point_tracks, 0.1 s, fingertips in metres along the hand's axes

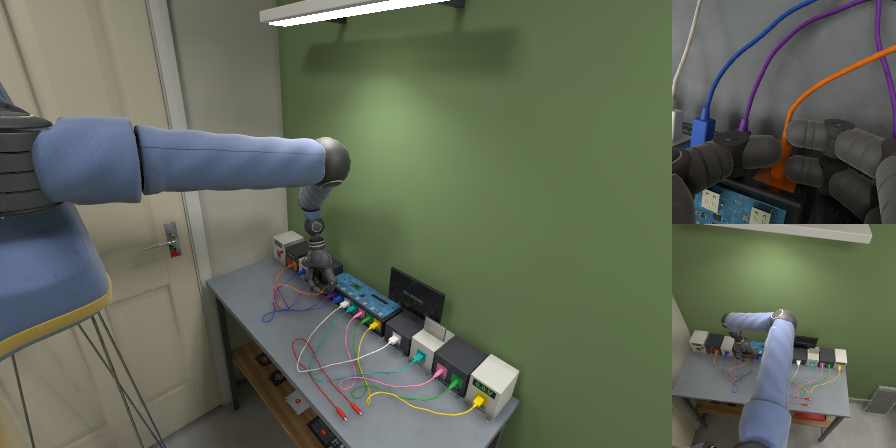R -49 263 1291, 12 98 18, -72 -4 69, 1, tips 0 -13 158, 15 11 159, -15 11 159. Base. Camera 814, 1 -91 -41
0: (318.3, 261.5, 1.270)
1: (324.2, 291.7, 1.284)
2: (320.4, 290.7, 1.298)
3 thumb: (0.000, -0.013, 0.158)
4 index: (0.015, 0.011, 0.159)
5 middle: (-0.015, 0.011, 0.159)
base: (0.000, 0.000, 0.000)

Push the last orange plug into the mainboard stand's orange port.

0: (318.6, 261.2, 1.271)
1: (324.9, 291.6, 1.283)
2: (320.2, 290.3, 1.301)
3 thumb: (0.000, -0.018, 0.159)
4 index: (0.015, 0.017, 0.160)
5 middle: (-0.015, 0.017, 0.160)
